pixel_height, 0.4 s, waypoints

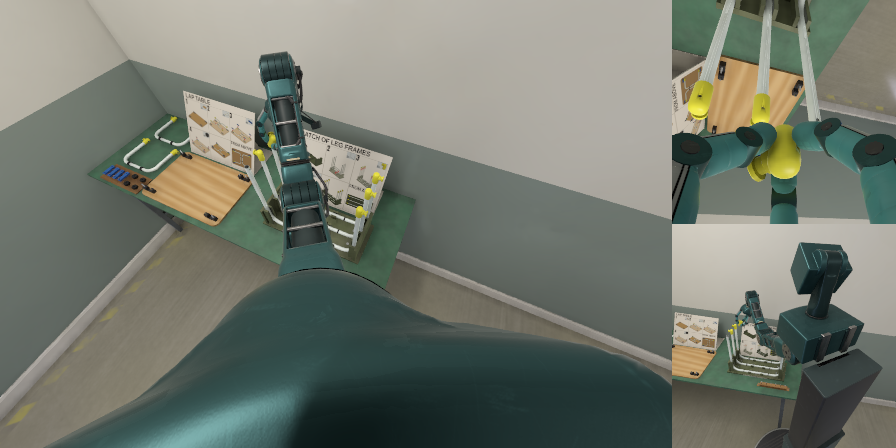R -190 465 552, -48 88 3, -52 -26 -82, 15, tips 0 -15 152, 13 8 152, -15 8 152. Base. Camera 899, 0 87 49, 100 0 0

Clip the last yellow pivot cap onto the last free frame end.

R246151413514438458486t500520489i475486483m526485482 B500500500
